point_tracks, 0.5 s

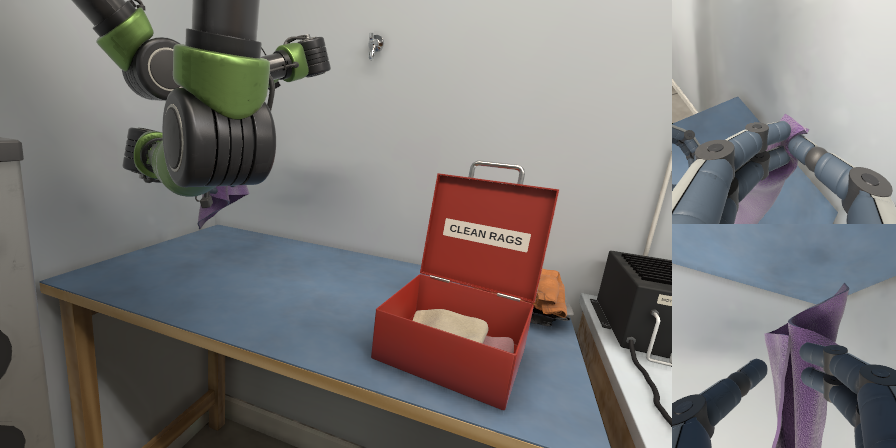R -264 -93 941, 0 19 98, -99 13 -3, 27, tips 0 -23 146, 12 21 147, -12 21 147. L -269 -309 982, -88 48 3, -27 -55 79, 0, tips 0 12 145, 12 -3 146, -12 -1 146. Base. Camera 397, 7 -97 -25
0: (205.1, 165.6, 0.823)
1: (231.3, 181.5, 0.942)
2: (211.0, 184.1, 0.941)
3: (0.000, -0.023, 0.146)
4: (0.012, 0.021, 0.147)
5: (-0.012, 0.021, 0.147)
10: (266.9, 71.0, 0.978)
11: (223.3, 94.1, 0.990)
12: (223.8, 96.5, 0.974)
13: (0.000, 0.012, 0.145)
14: (0.012, -0.003, 0.146)
15: (-0.012, -0.001, 0.146)
base: (0.000, 0.000, 0.000)

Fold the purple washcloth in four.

0: (203.5, 166.7, 0.844)
1: (230.6, 181.2, 0.962)
2: (210.4, 184.2, 0.962)
3: (0.000, -0.023, 0.145)
4: (0.012, 0.022, 0.147)
5: (-0.012, 0.022, 0.147)
10: (267.0, 71.0, 0.978)
11: (223.4, 94.0, 0.990)
12: (223.8, 96.5, 0.974)
13: (0.000, -0.012, 0.131)
14: (0.012, 0.015, 0.136)
15: (-0.012, 0.018, 0.136)
